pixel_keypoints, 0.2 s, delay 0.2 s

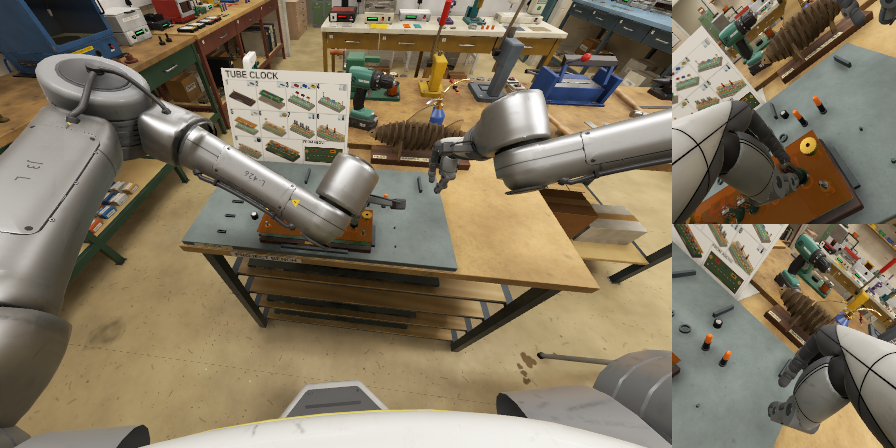R 243 -101 584, 0 65 76, -6 -76 64, 10, tips 15 32 134, 17 70 135, 7 47 80, -11 43 71. L 47 -21 594, 1 61 79, -9 79 -61, 5, tips 16 -36 134, 17 -66 135, 7 -49 67, -11 -47 60. Base. Head -4 50. Camera 550, 0 -64 -77

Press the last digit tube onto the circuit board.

R616370500601445496595430504t500500500i500500500m500500500r500500500 L521435512517493514518484506t501484495i502515495m500500500r500500500
